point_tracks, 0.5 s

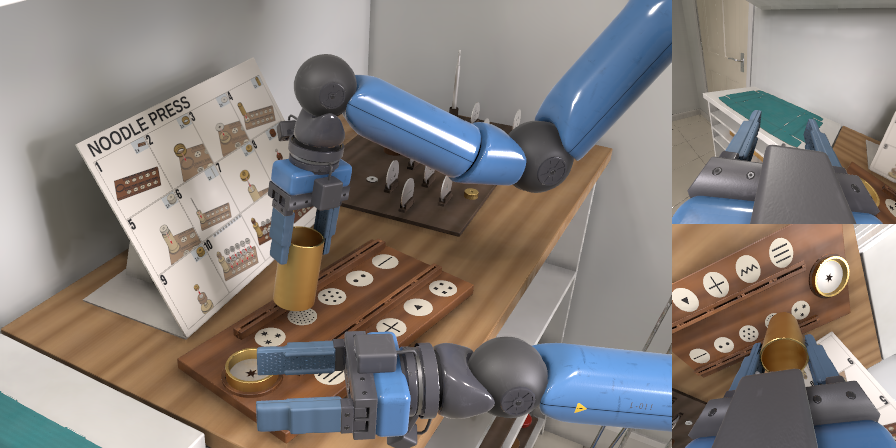R -47 31 1005, -15 88 45, -79 17 -60, 58. L -61 150 694, -100 3 -8, -8 -50 86, 63. Base. Camera 670, 1 -86 -50
0: (312.3, 163.6, 0.951)
1: (323.1, 240.6, 1.028)
2: (275.3, 251.5, 0.982)
10: (397.8, 380.5, 0.703)
11: (268.6, 356.7, 0.730)
12: (269.2, 418.7, 0.658)
base: (0.000, 0.000, 0.000)

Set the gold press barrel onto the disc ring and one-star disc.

0: (273.1, 203.2, 0.856)
1: (281.9, 286.4, 0.929)
2: (236.8, 298.0, 0.889)
10: (398.1, 380.2, 0.704)
11: (269.0, 356.2, 0.730)
12: (269.5, 418.2, 0.658)
